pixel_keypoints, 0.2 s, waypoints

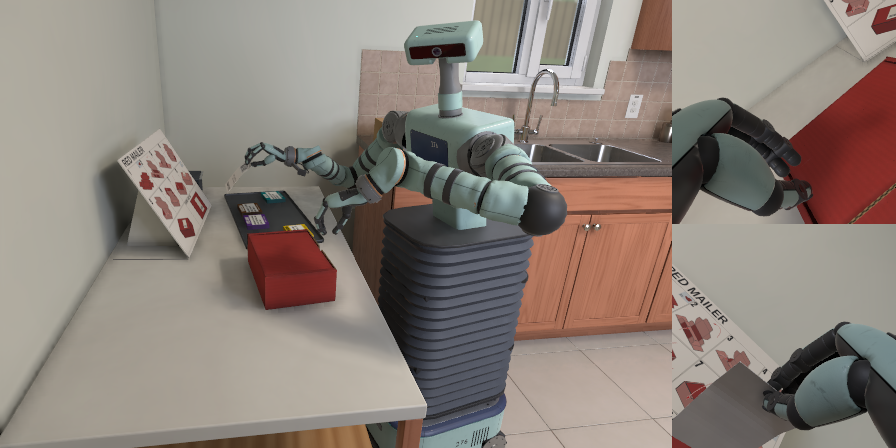R -270 -189 1483, -85 53 -1, -48 -77 -43, 0, tips 13 36 103, 18 44 105, 4 46 104. L -14 11 1057, -26 83 50, 95 12 29, 14, tips 12 -26 105, 17 -52 106, 4 -52 105. Base. Camera 1359, 5 -93 -36

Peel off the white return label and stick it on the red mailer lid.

R447383468416418467412410467t502511495i498491496m500497499 L505436499500508500483504499t500500500i500500500m500500500 B500500500
